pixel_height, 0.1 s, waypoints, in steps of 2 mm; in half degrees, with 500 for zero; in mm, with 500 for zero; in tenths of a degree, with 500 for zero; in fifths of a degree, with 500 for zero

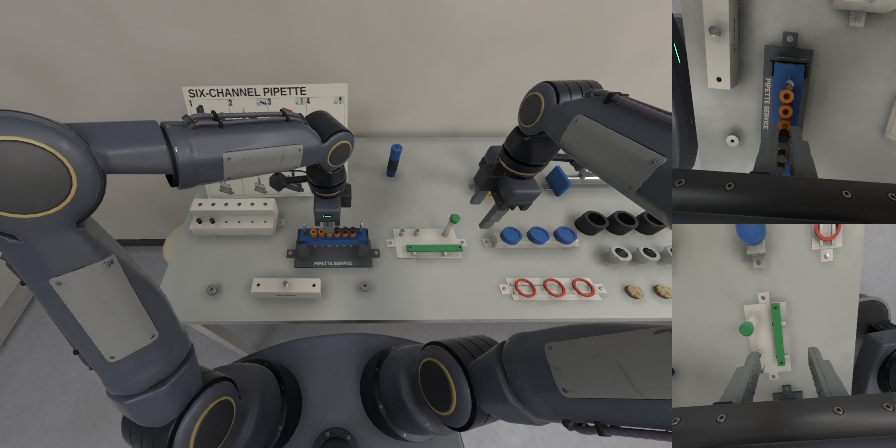R 293 429 328, 0 100 1, 1 1 -100, 50. L -16 487 335, 0 100 0, -1 0 100, 10. Base. Head -6 55. Camera 1406, 0 82 57, 100 0 0

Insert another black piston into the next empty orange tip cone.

R481210488 L328226454500500500490 B500500500 E500500
